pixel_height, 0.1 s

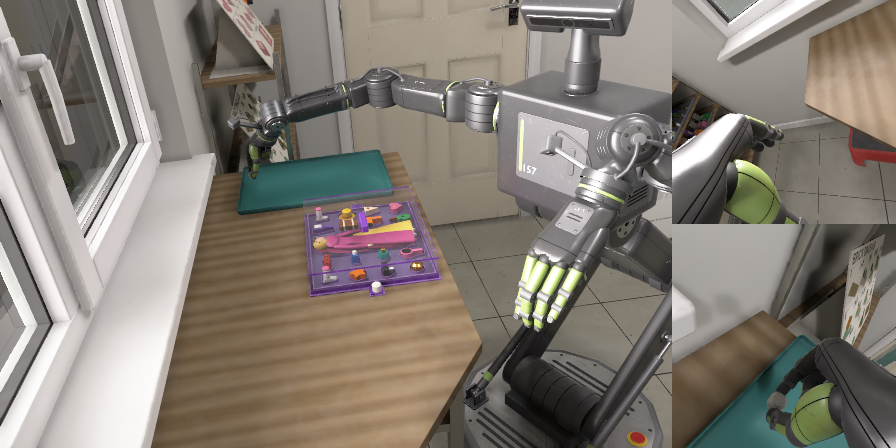R -314 700 1584, -23 97 -10, -37 0 93, 6, tips 15 32 124, 15 61 125, 7 44 64, -10 42 57, -22 41 51. L 241 520 670, 0 100 0, 82 0 57, 96, tips 15 12 123, 21 -106 124, 4 -106 125, -13 -107 122, -28 -104 102. Base. Camera 762, -5 49 87, 99 11 0

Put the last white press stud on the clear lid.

R266172064500474501494t500510497i501490497m500501498r500501499l500501499 L552294242500500500500 B500500500
